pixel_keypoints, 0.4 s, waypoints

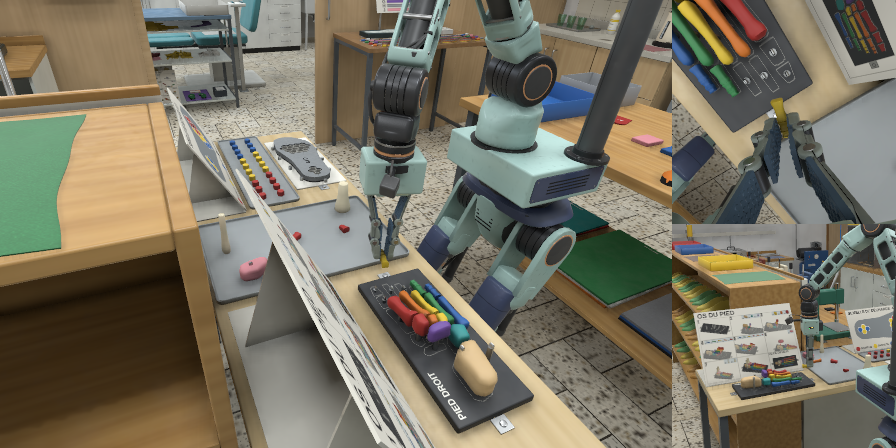R 85 40 763, -3 83 55, -99 3 -10, 10. Base. Camera 1389, 3 -83 -55

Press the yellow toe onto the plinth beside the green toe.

R575469455573554463560559455 B500500500
